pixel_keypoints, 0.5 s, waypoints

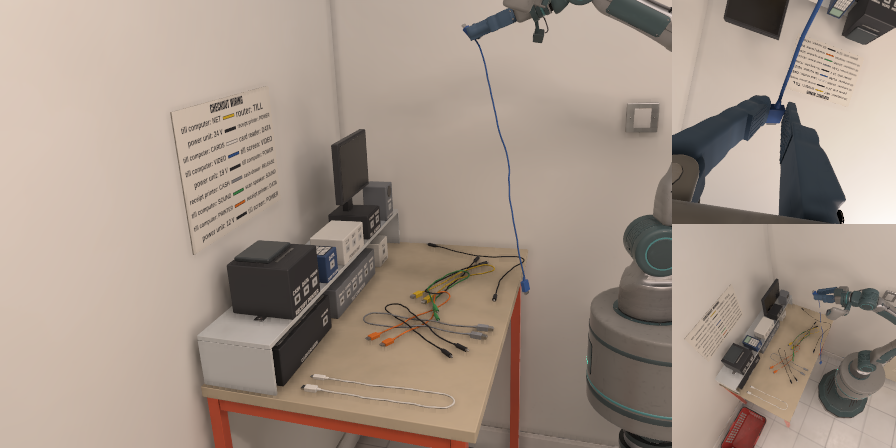R 324 -452 1494, -85 28 45, -36 32 -88, 18. Base. Camera 1594, -8 -95 -31

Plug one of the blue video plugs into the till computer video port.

R685201506637233500635234511
